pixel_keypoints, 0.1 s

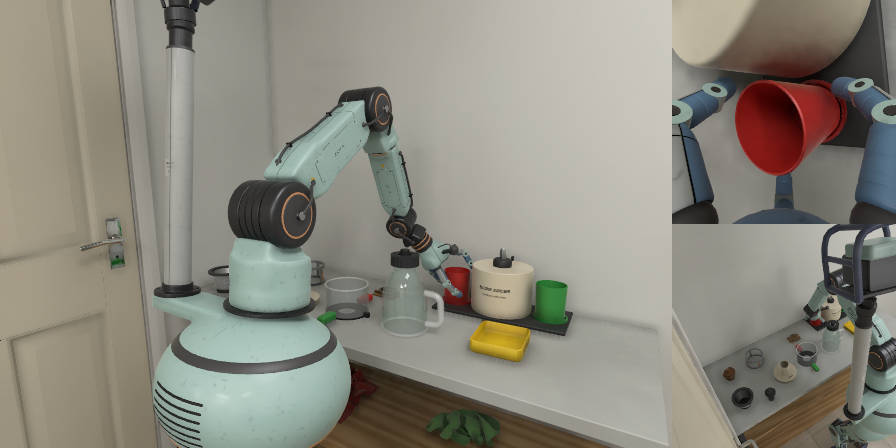R 360 166 1216, 70 69 19, -71 70 5, 99, tips 0 -58 147, 50 29 147, -50 29 146. Base. Camera 449, -2 -99 -17

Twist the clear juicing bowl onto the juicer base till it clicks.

R593540499633562499606601499t500500500i500500500m499501500 B500500500
